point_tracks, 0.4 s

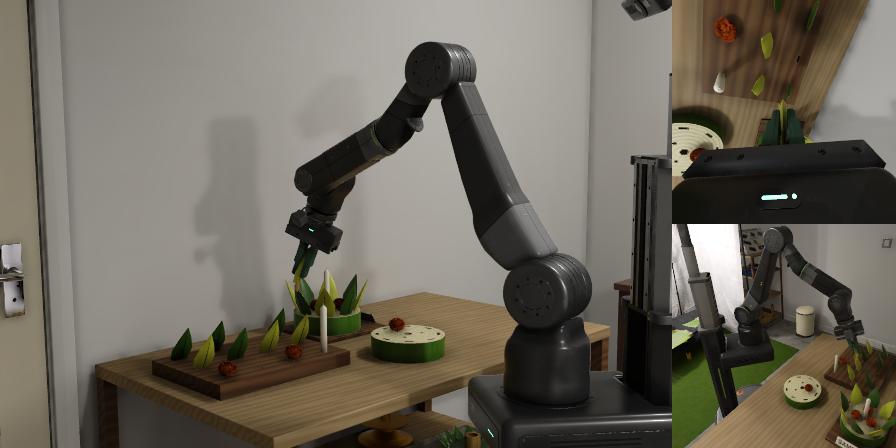R -77 101 1910, -32 88 35, -85 -43 31, 9. Base. Camera 533, -1 -99 -13
0: (316.7, 220.8, 1.868)
1: (305.2, 272.3, 1.905)
2: (294.2, 266.4, 1.914)
base: (0.000, 0.000, 0.000)

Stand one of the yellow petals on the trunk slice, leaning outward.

0: (364.5, 212.3, 1.878)
1: (353.3, 264.4, 1.912)
2: (342.0, 259.6, 1.919)
